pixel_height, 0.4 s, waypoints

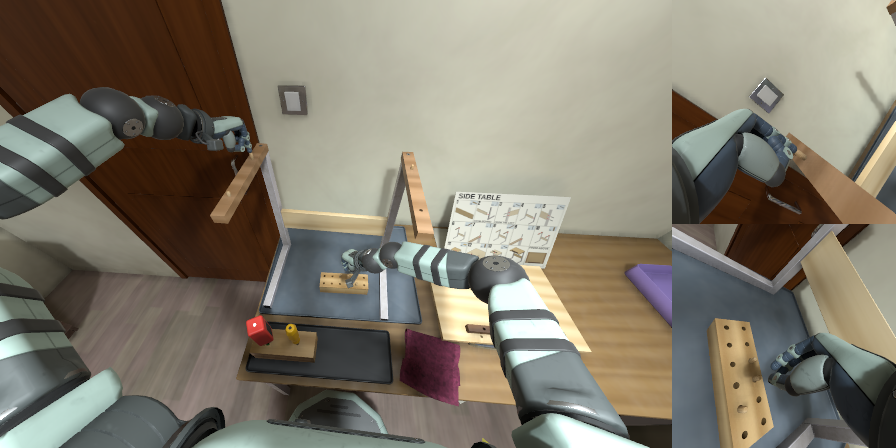R 47 714 421, 0 100 1, -54 0 84, 2, tips 12 32 104, 19 47 106, 6 46 105, -9 34 55. L -226 301 530, 22 94 27, -36 34 -87, 0, tips 18 -37 67, 15 -39 104, 5 -36 62, -8 -34 55. Base. Head 6 48. Camera 821, 0 74 67, 100 0 0

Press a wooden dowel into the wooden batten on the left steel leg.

R348268106500500500499t500500500i500500500m500500499r500500500 L248150515t500500500i500500500m500500500r500500500 B500500500
